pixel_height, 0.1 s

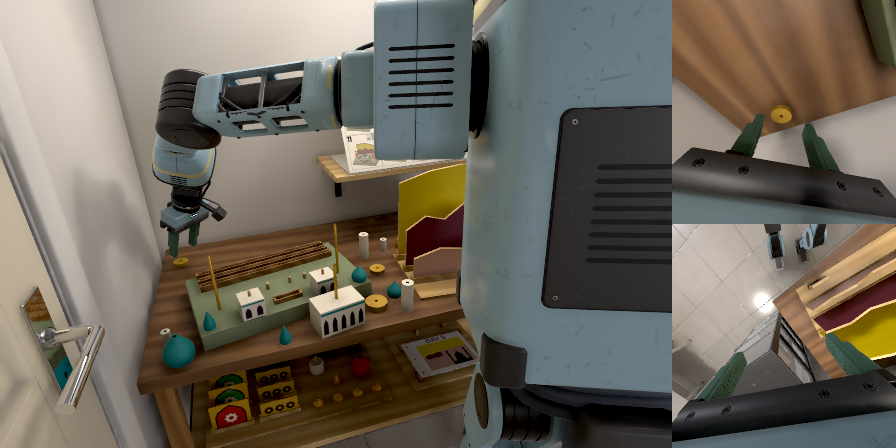R 521 234 823, 0 100 0, -99 0 14, 110. L -407 449 902, -31 94 15, -44 0 -90, 54. Base. Camera 513, -2 41 91, 100 5 0

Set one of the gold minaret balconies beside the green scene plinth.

R593149279 L177249046500488500500 B500500500
